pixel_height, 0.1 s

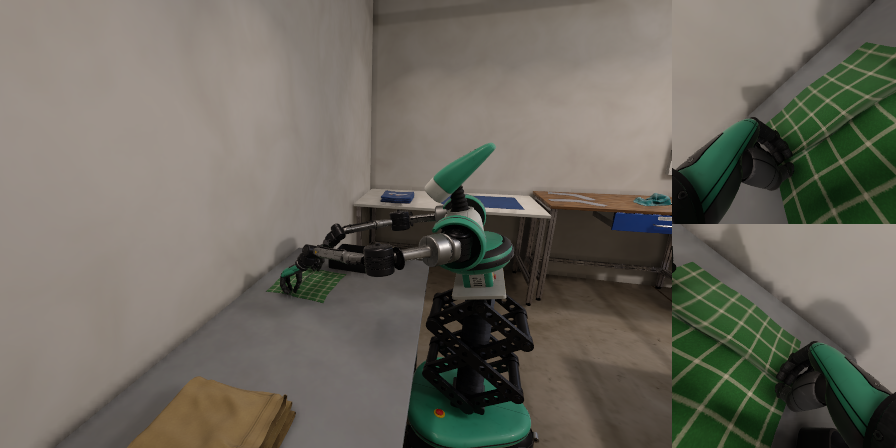R -100 666 1477, -1 100 -1, -92 0 38, 3, tips 16 43 122, 21 59 124, 4 61 124, -12 58 122, -28 60 109. L -192 666 1269, -1 100 1, 92 2 -39, 5, tips 15 -37 124, 21 -57 125, 4 -59 125, -13 -55 122, -28 -57 109. Base. Camera 681, 0 29 96, 100 1 0

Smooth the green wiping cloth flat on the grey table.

R317268015500500500508t500492502i500503501m500501501r500504500l500504500 L292289012499500500505t500504500i500496501m500497501r500496500l500496500 B500500500
